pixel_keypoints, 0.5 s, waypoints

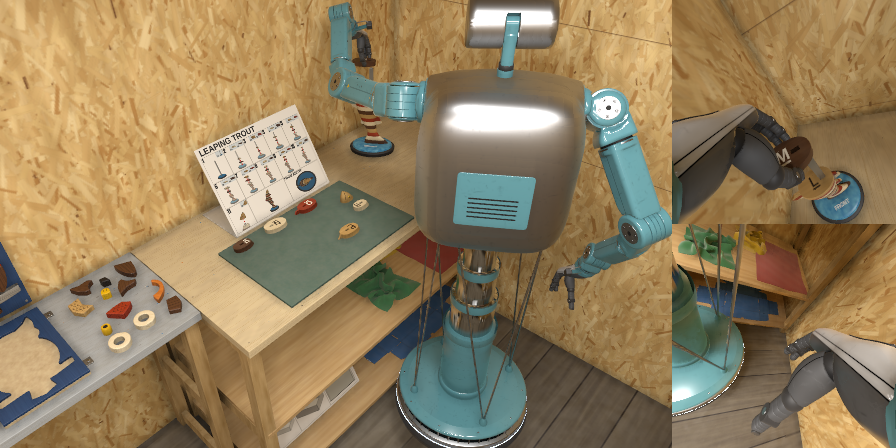R 732 235 1798, -5 93 38, -13 -38 92, 96, tips 15 -12 123, 21 106 124, 4 106 125. L 106 -585 1978, 27 80 54, -23 60 -77, 44, tips 15 -17 124, 21 -75 126, 4 -77 125. Base. Camera 1950, -5 -79 -61

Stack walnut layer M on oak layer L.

Rt500500500 L523210502529264504532256499t500494499i500504499m500503499 B500500500
